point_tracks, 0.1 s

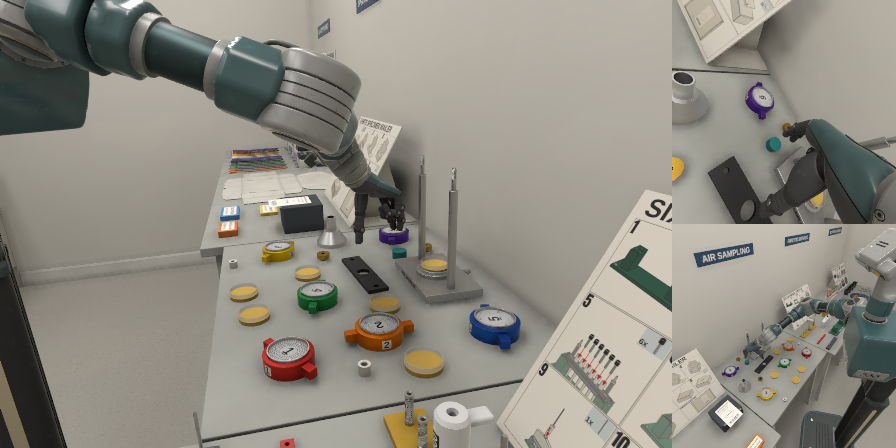R 91 16 937, 12 97 23, 76 -24 61, 96, tips 15 -10 123, 24 104 125, 6 104 125, -10 40 66, -21 39 60. Base. Camera 388, -5 -95 -31
0: (371.5, 174.7, 0.910)
1: (357.8, 237.4, 0.902)
2: (395.6, 223.8, 0.973)
3: (0.015, -0.010, 0.123)
4: (0.024, 0.104, 0.125)
5: (0.006, 0.104, 0.125)
6: (-0.010, 0.040, 0.066)
7: (-0.021, 0.039, 0.060)
base: (0.000, 0.000, 0.000)

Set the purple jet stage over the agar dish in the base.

0: (377.3, 171.0, 0.967)
1: (365.3, 230.1, 0.958)
2: (400.2, 217.3, 1.030)
4: (0.024, 0.103, 0.125)
6: (-0.010, 0.040, 0.065)
7: (-0.022, 0.039, 0.059)
